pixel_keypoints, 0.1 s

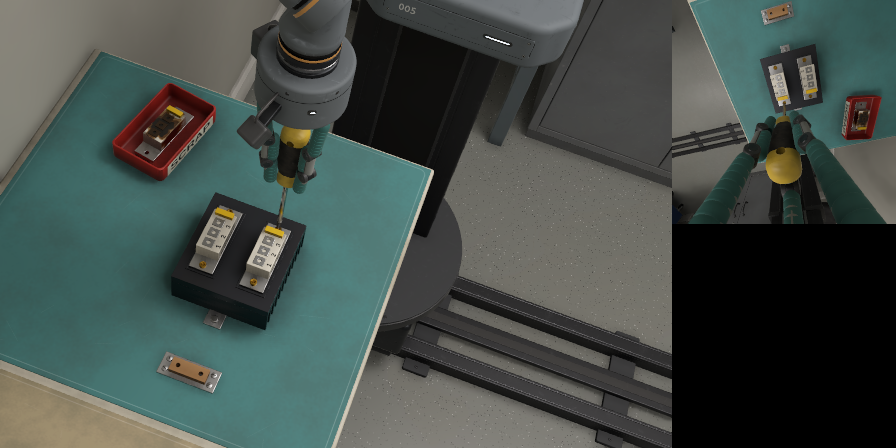R -55 -63 1086, -14 54 83, -98 7 -20, 28. Base. Camera 1915, 14 -54 -83

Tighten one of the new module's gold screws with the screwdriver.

R462320499466407502438428497 B500500500
